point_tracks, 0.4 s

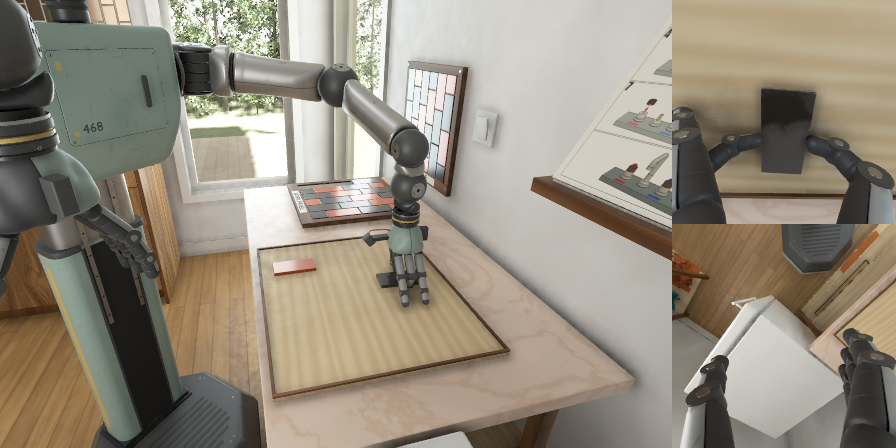R -267 70 384, 0 90 44, 51 -38 77, 126, tips 0 -75 145, 23 74 147, 0 74 147, -23 74 147. L 153 129 896, 1 90 43, -17 -43 89, 45, tips 0 33 130, 23 -98 133, 0 -30 131, -23 -96 135. Base. Camera 520, 0 -90 -44
0: (29.2, 179.5, 0.332)
1: (-17.6, 335.9, 0.328)
2: (136.8, 259.5, 0.441)
3: (0.000, -0.075, 0.145)
4: (0.023, 0.074, 0.147)
5: (0.000, 0.074, 0.147)
6: (-0.023, 0.074, 0.147)
10: (403.4, 232.3, 0.844)
11: (395.6, 270.2, 0.925)
12: (404.4, 285.4, 0.867)
13: (0.000, 0.033, 0.130)
14: (0.023, -0.098, 0.133)
15: (0.000, -0.030, 0.131)
16: (-0.023, -0.096, 0.135)
base: (0.000, 0.000, 0.000)

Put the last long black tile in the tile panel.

0: (29.1, 179.4, 0.332)
1: (-17.7, 335.7, 0.328)
2: (136.7, 259.4, 0.441)
10: (403.6, 229.5, 0.841)
11: (396.8, 269.6, 0.914)
12: (403.4, 280.7, 0.872)
13: (0.000, 0.027, 0.128)
15: (0.000, -0.023, 0.129)
16: (-0.023, -0.098, 0.134)
